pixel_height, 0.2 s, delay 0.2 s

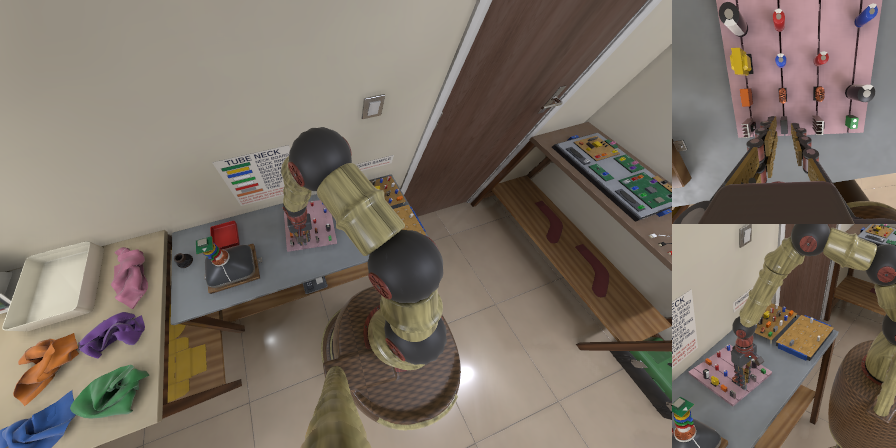R -143 939 439, 0 100 0, 98 0 17, 23. Camera 998, 0 88 48, 100 0 0

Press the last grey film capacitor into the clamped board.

R304240040501500500477
